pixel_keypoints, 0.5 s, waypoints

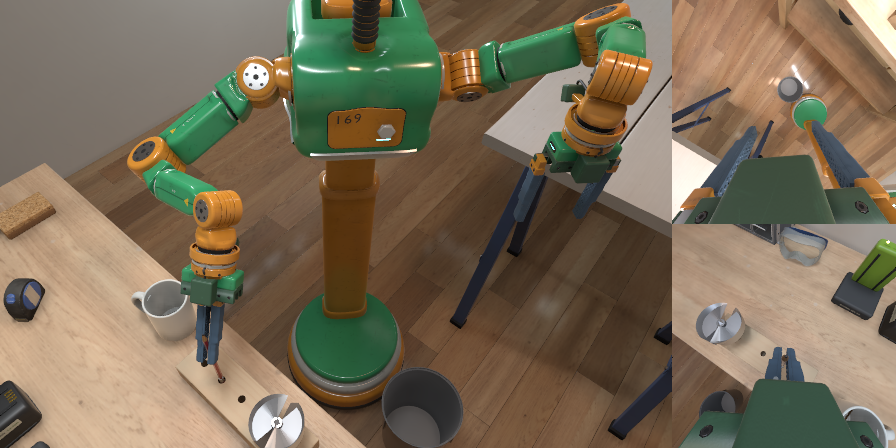R -195 198 755, -13 96 25, -98 -17 14, 6. L 319 -19 738, -1 64 76, -100 5 -5, 80. Camera 854, 1 -65 -76

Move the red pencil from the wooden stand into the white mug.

R345515411350634430337629429 L744388500679482500744477500
